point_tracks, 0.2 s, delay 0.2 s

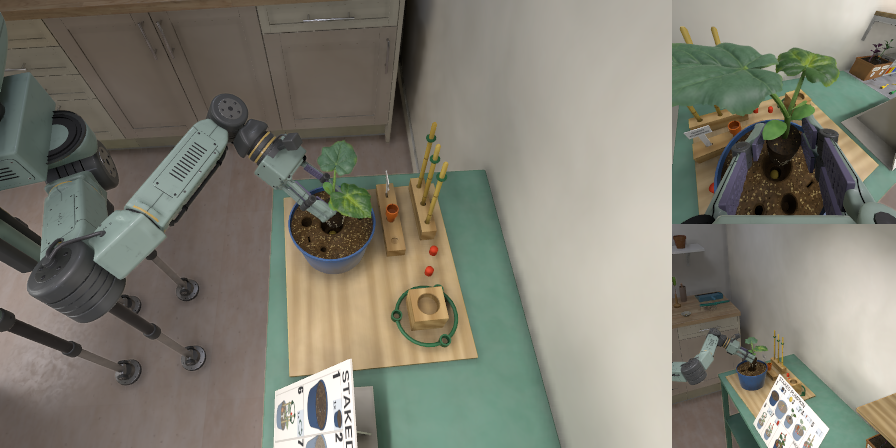R -11 -45 807, 77 60 19, -43 73 -53, 44. Base. Camera 881, -4 -50 -87
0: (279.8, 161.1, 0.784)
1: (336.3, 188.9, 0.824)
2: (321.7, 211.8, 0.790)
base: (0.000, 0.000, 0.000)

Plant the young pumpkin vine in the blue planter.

0: (277.9, 162.5, 0.796)
1: (333.4, 189.9, 0.836)
2: (319.3, 212.2, 0.802)
